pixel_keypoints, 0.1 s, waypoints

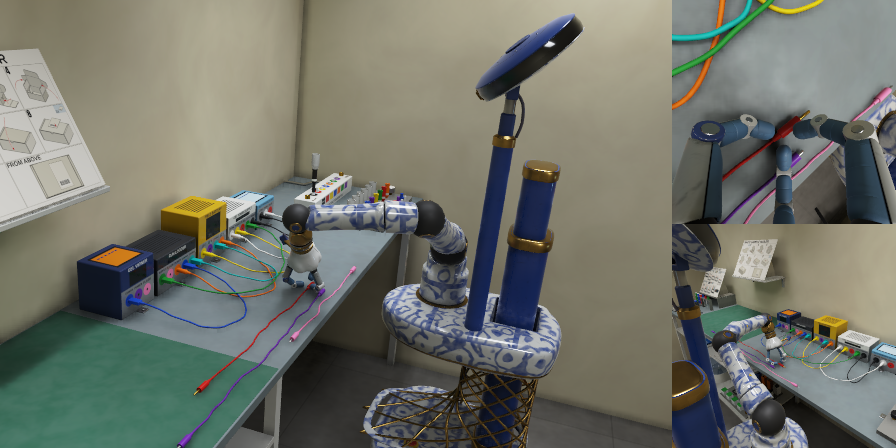R -75 168 1802, 9 73 68, 98 -18 6, 24, tips 0 -20 133, 17 10 133, -17 10 133. Base. Camera 1573, 8 -94 -33

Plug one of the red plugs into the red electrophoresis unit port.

R467549502463596502482591502t500501500i499500500m500500500 B500500500
